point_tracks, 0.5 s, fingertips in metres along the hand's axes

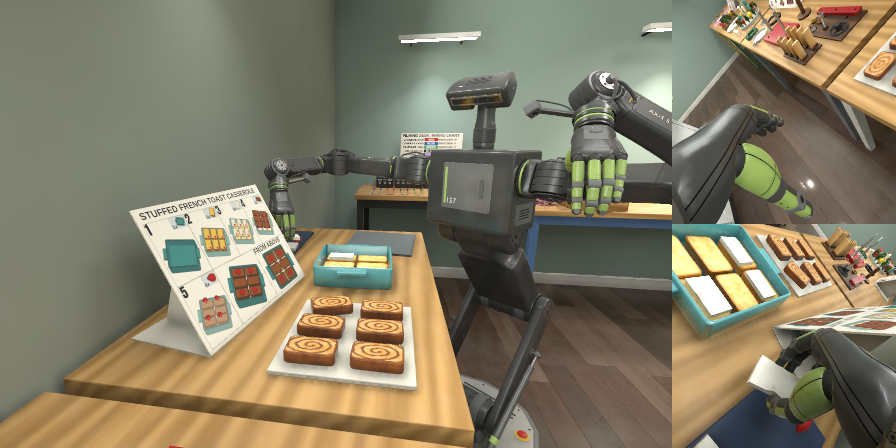R -157 34 1142, -1 97 24, 28 24 -93, 35, tips 15 21 124, 24 71 126, 6 71 125, -10 40 64, -21 39 58. L 427 -38 630, -1 97 22, 45 -19 87, 96, tips 15 12 123, 21 -106 124, 4 -106 125, -13 -107 122, -28 -104 102. Base. Camera 1247, 0 -97 -23
0: (285.3, 196.6, 1.113)
1: (285.0, 231.2, 1.168)
2: (287.7, 235.7, 1.117)
3 thumb: (0.015, 0.021, 0.124)
4 index: (0.024, 0.071, 0.126)
5 middle: (0.006, 0.071, 0.125)
6 ring: (-0.010, 0.040, 0.064)
7 little: (-0.021, 0.039, 0.058)
10: (586.7, 132.0, 0.604)
11: (570.9, 197.5, 0.681)
12: (580.5, 206.8, 0.580)
13 thumb: (0.015, 0.012, 0.123)
14 index: (0.021, -0.106, 0.124)
15 middle: (0.004, -0.106, 0.125)
16 ring: (-0.013, -0.107, 0.122)
17 little: (-0.028, -0.104, 0.102)
base: (0.000, 0.000, 0.000)

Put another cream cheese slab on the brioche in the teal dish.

0: (321.5, 196.2, 1.037)
1: (322.6, 233.4, 1.091)
2: (321.6, 238.2, 1.040)
3 thumb: (0.015, 0.023, 0.124)
4 index: (0.024, 0.070, 0.125)
6 ring: (-0.010, 0.040, 0.065)
7 little: (-0.021, 0.039, 0.057)
10: (586.9, 132.3, 0.603)
11: (571.0, 197.8, 0.680)
12: (580.5, 207.1, 0.579)
